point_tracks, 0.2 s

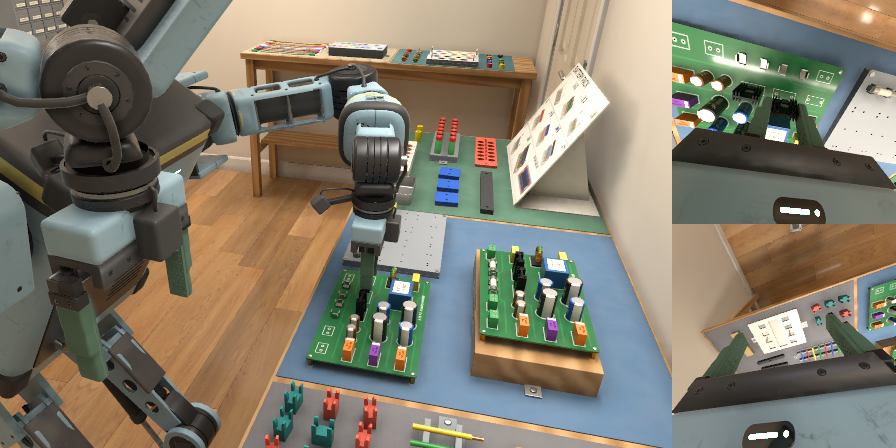R -171 84 481, -2 88 47, 33 -44 83, 110. L 55 86 924, -2 88 48, 22 -46 86, 33. Base. Camera 1423, 2 -88 -47
0: (116.5, 194.9, 0.425)
1: (87.1, 367.5, 0.427)
2: (181.8, 279.7, 0.535)
10: (371.7, 210.5, 0.867)
11: (370.4, 265.5, 0.947)
12: (365.0, 282.6, 0.901)
base: (0.000, 0.000, 0.000)

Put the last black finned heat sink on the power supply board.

0: (116.7, 195.2, 0.425)
1: (87.3, 367.7, 0.427)
2: (181.9, 279.9, 0.536)
10: (371.8, 212.2, 0.869)
11: (370.2, 267.9, 0.947)
12: (365.3, 283.1, 0.906)
